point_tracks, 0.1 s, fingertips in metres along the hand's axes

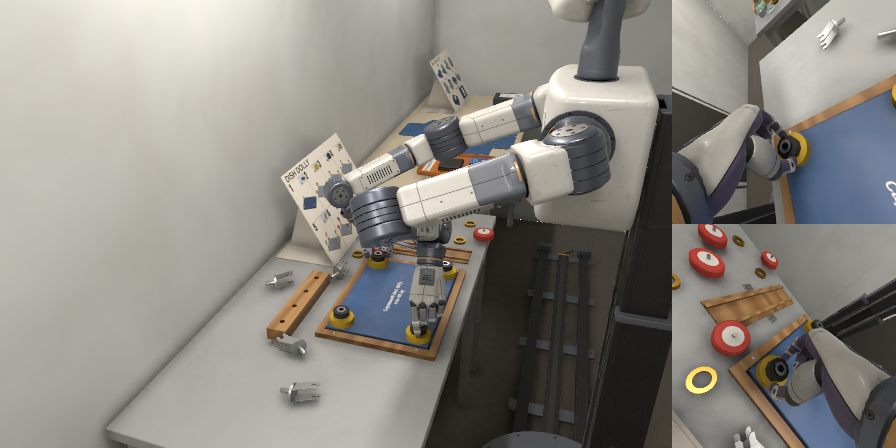R 117 83 1618, 4 90 43, 100 -4 -2, 26, tips 15 18 124, 15 75 126, 7 44 74, -10 40 66, -22 40 59. L 190 230 1317, 4 90 44, 24 -43 87, 20, tips 15 -23 124, 15 -71 125, 7 -45 62, -10 -43 56, -22 -42 51. Base. Camera 847, -4 -90 -44
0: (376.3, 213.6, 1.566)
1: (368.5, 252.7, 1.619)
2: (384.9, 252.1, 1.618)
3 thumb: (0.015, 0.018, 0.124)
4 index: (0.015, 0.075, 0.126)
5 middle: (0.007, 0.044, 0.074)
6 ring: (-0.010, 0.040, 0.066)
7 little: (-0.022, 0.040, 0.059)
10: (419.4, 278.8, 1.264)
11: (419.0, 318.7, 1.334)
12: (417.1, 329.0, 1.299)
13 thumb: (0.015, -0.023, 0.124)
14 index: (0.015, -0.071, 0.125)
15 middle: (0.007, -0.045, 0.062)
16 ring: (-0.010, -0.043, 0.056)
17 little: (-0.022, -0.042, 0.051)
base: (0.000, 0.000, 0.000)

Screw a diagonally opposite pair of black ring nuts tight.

0: (377.1, 214.0, 1.568)
1: (371.7, 252.1, 1.624)
2: (382.9, 253.3, 1.615)
3 thumb: (0.015, 0.024, 0.124)
4 index: (0.015, 0.068, 0.125)
10: (419.2, 278.9, 1.264)
11: (416.5, 318.7, 1.335)
12: (419.7, 329.3, 1.298)
13 thumb: (0.015, -0.021, 0.124)
14 index: (0.014, -0.073, 0.125)
15 middle: (0.007, -0.045, 0.063)
